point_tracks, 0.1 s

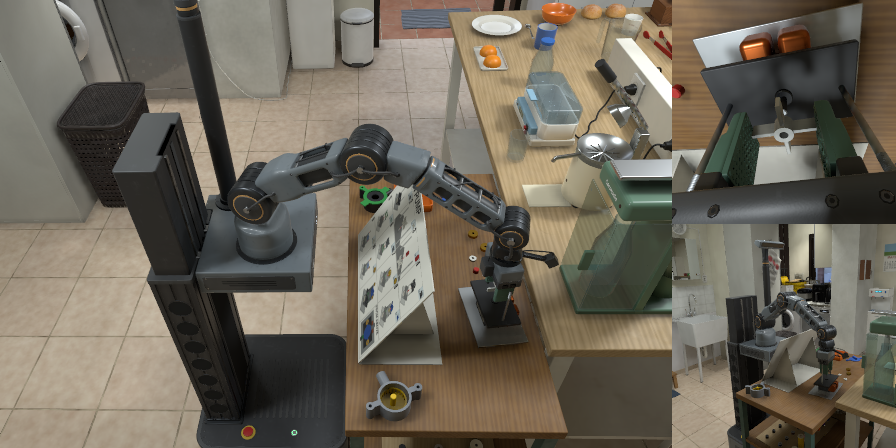R 377 145 1240, 5 73 68, 10 68 -73, 49. Base. Camera 1964, -4 -73 -69
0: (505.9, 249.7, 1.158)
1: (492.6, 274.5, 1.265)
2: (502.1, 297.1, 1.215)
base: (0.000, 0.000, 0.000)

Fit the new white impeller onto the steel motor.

0: (505.8, 250.0, 1.159)
1: (493.2, 276.3, 1.262)
2: (501.3, 295.6, 1.219)
